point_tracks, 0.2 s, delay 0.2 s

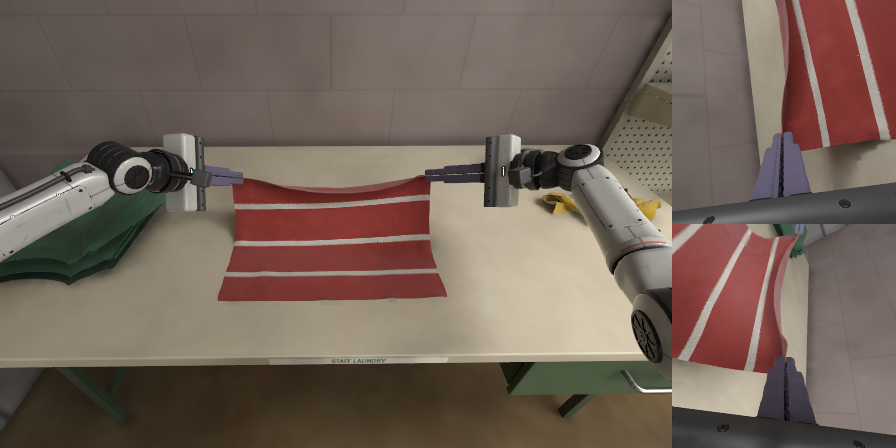R 209 -105 707, -71 -6 70, -1 -100 -9, 2. L -215 -98 699, 33 -8 94, 0 100 8, 2. Base. Head 0 40. Camera 1335, 0 -77 -64
0: (489.1, 171.7, 0.623)
1: (431.2, 179.7, 0.708)
2: (431.4, 169.5, 0.706)
10: (193.0, 173.7, 0.586)
11: (234.6, 182.4, 0.700)
12: (234.4, 172.1, 0.698)
base: (0.000, 0.000, 0.000)
head: (0.000, 0.698)

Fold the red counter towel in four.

0: (497.5, 178.1, 0.592)
1: (435.9, 188.0, 0.676)
2: (436.0, 176.6, 0.675)
10: (184.7, 179.6, 0.555)
11: (229.8, 190.2, 0.668)
12: (229.5, 178.5, 0.667)
head: (0.000, 0.697)
